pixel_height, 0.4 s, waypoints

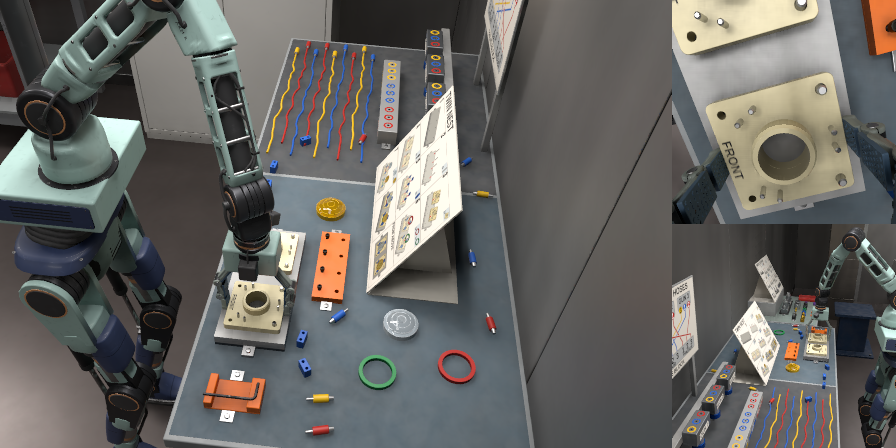R -114 960 746, 0 100 -1, 99 0 -10, 109. Base. Camera 1001, 3 70 71, 100 -4 0

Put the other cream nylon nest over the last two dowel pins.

R256304040500500501513 B500500500
